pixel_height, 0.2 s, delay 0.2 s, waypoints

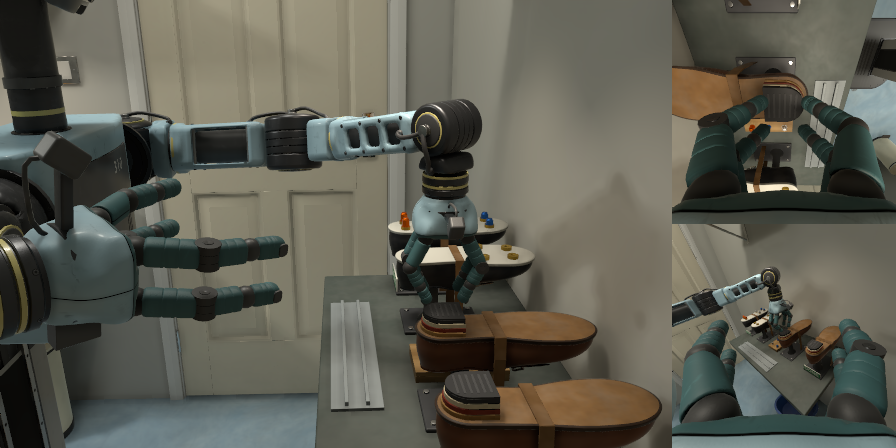R -101 151 431, 68 7 73, 71 17 -68, 112, tips 19 -66 131, 19 66 131, -19 66 131, -19 -66 131. L 138 340 743, 1 100 -1, -100 1 1, 34, tips 19 26 131, 19 -24 131, -19 -24 132, -19 25 132. Base. Camera 541, -1 31 95, 100 3 0

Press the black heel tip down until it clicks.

R210237391500500500500 L362256249480499469542t500521500i500479500m500478499r500521500 B500500500
